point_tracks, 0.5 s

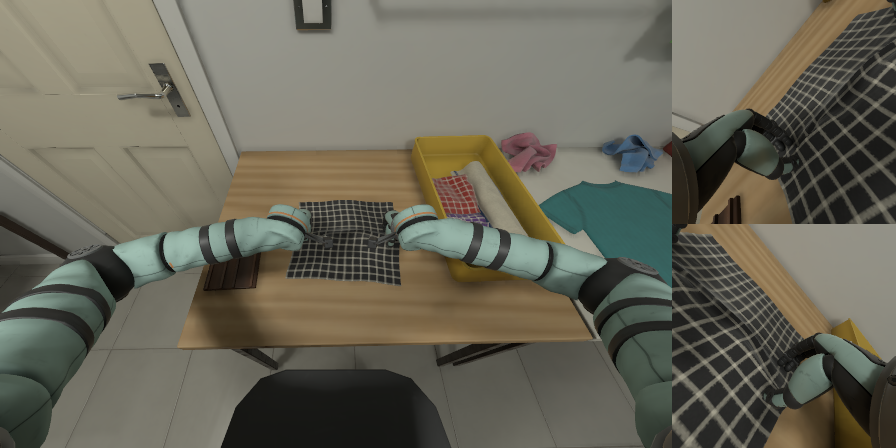R 136 33 642, 0 59 81, 1 -81 59, 37, tips 13 15 104, 17 63 105, 3 65 105. L -78 28 646, 0 57 82, -1 82 -57, 16, tips 13 -28 103, 18 -55 105, 4 -58 105. Base. Head 0 46. Camera 549, 0 -59 -81
0: (396.2, 206.1, 0.544)
1: (388.3, 244.8, 0.625)
2: (385.7, 226.7, 0.658)
3: (0.013, 0.015, 0.104)
4: (0.017, 0.063, 0.105)
5: (0.003, 0.065, 0.105)
10: (299.9, 205.0, 0.548)
11: (305.0, 239.3, 0.636)
12: (306.0, 227.7, 0.657)
13: (0.013, -0.028, 0.103)
14: (0.018, -0.055, 0.105)
15: (0.004, -0.058, 0.105)
base: (0.000, 0.000, 0.000)
head: (-0.001, 0.801)

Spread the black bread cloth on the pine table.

0: (396.0, 206.7, 0.547)
1: (387.6, 242.0, 0.633)
2: (385.9, 230.0, 0.655)
3: (0.013, 0.026, 0.103)
4: (0.018, 0.055, 0.104)
5: (0.003, 0.059, 0.104)
10: (300.0, 205.9, 0.550)
11: (304.5, 245.0, 0.630)
12: (306.4, 224.1, 0.667)
13: (0.013, -0.008, 0.104)
14: (0.018, -0.066, 0.105)
15: (0.003, -0.065, 0.105)
